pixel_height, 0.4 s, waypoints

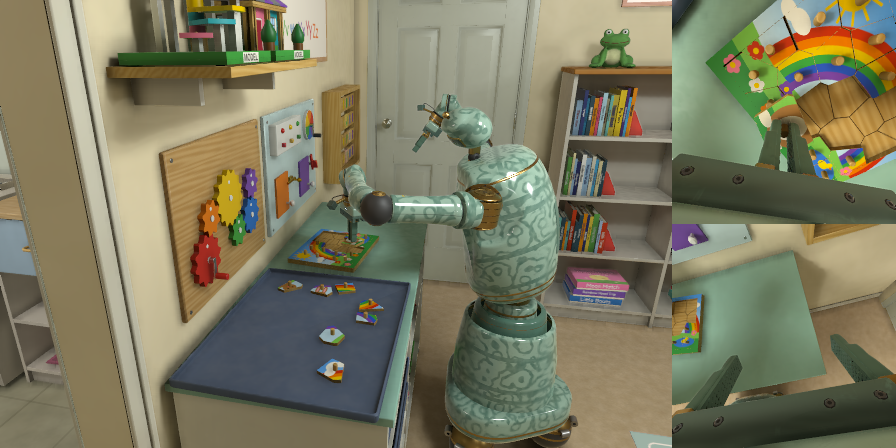R 334 388 1992, -54 83 14, 25 0 97, 110. L 50 611 1531, 0 100 -1, -37 0 93, 9. Base. Camera 686, 0 34 94, 100 1 0

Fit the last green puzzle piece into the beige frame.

R416145298500500499500 L352238060501467500491 B500499500
